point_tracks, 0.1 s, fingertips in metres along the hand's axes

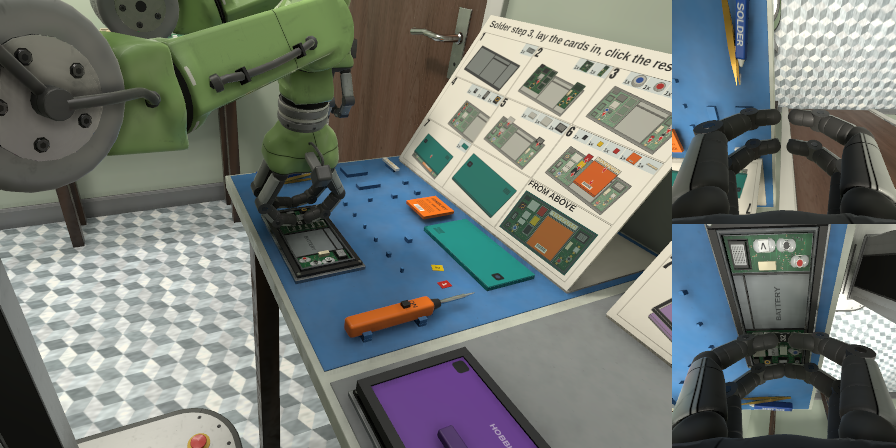R -58 -12 630, -12 75 65, -92 16 -35, 9, tips 19 -13 131, 18 12 131, -18 6 130, -18 -6 130. L -18 -198 822, -6 85 53, -38 -51 77, 6, tips 19 11 130, 18 -11 130, -18 -11 131, -18 11 130. Base. Camera 350, 6 -85 -53
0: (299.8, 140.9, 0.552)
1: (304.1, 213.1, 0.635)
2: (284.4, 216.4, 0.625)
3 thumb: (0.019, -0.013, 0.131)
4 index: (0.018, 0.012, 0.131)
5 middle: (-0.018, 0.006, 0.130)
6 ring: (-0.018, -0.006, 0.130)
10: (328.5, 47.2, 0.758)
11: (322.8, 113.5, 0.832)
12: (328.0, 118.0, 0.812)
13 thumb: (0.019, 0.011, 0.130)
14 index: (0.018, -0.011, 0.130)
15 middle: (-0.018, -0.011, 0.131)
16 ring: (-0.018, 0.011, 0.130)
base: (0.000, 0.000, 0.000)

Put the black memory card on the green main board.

0: (295.1, 143.7, 0.561)
1: (296.0, 214.9, 0.643)
2: (282.6, 217.0, 0.635)
3 thumb: (0.019, -0.008, 0.129)
4 index: (0.018, 0.006, 0.127)
5 middle: (-0.018, 0.002, 0.128)
6 ring: (-0.018, -0.002, 0.128)
10: (328.5, 47.2, 0.758)
11: (322.9, 113.5, 0.832)
12: (328.0, 118.1, 0.812)
14 index: (0.018, -0.010, 0.130)
15 middle: (-0.018, -0.011, 0.130)
